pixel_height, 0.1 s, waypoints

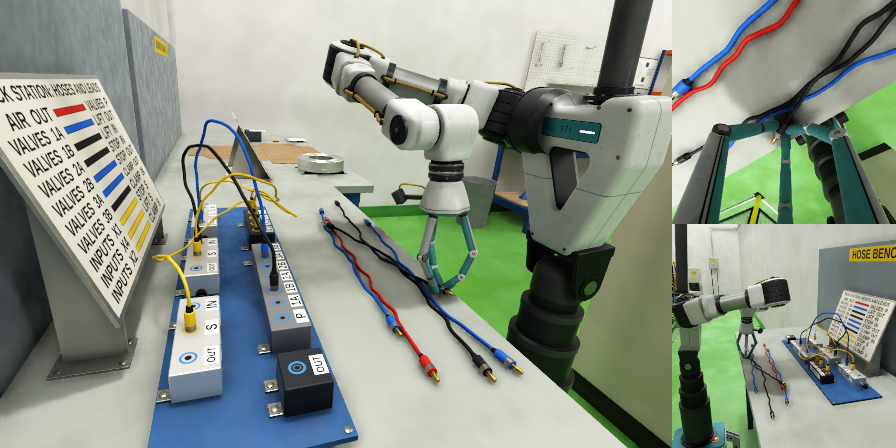R 218 341 615, 8 99 -9, 75 0 66, 8, tips 0 -14 199, 4 7 197, -6 7 197. Base. Camera 354, 2 35 94, 100 -6 0

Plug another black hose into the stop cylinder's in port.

R439282018493500494492t500517494i490487494m511489495 B500500500
